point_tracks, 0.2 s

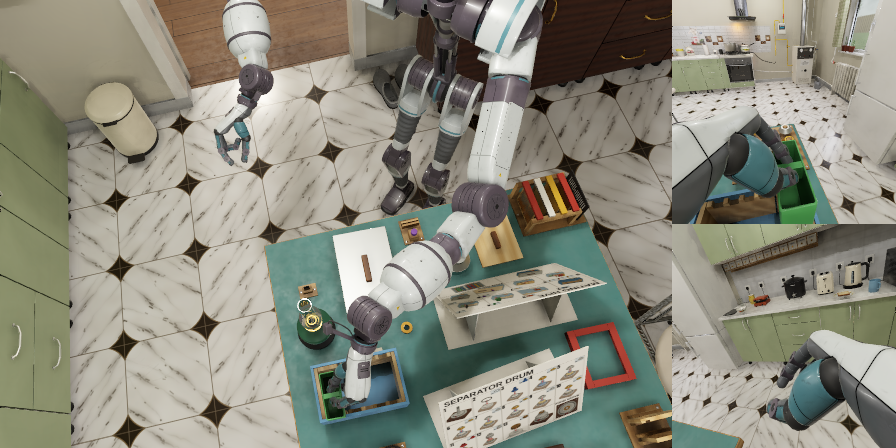R -317 -212 1660, 18 91 36, -98 21 -3, 4, tips 30 36 153, 30 79 155, 8 43 95. L 0 436 1339, -42 52 74, -27 -85 44, 0, tips 29 -46 154, 31 -73 155, 7 -43 95. Base. Camera 1661, -7 -39 -92
0: (226.4, 119.9, 1.616)
1: (239.8, 156.0, 1.660)
2: (232.4, 157.6, 1.659)
3: (0.030, 0.036, 0.153)
4: (0.030, 0.079, 0.155)
5: (0.008, 0.043, 0.095)
10: (356.0, 378.2, 1.249)
11: (334.1, 388.1, 1.343)
12: (336.2, 395.8, 1.334)
13: (0.029, -0.046, 0.154)
14: (0.031, -0.073, 0.155)
15: (0.007, -0.043, 0.095)
base: (0.000, 0.000, 0.000)

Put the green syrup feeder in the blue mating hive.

0: (226.5, 119.8, 1.616)
1: (239.9, 156.0, 1.660)
2: (232.5, 157.5, 1.659)
3: (0.030, 0.037, 0.153)
10: (351.2, 373.3, 1.269)
11: (330.0, 383.5, 1.363)
12: (332.1, 391.0, 1.354)
13: (0.031, -0.066, 0.147)
14: (0.029, -0.058, 0.150)
15: (0.007, -0.043, 0.096)
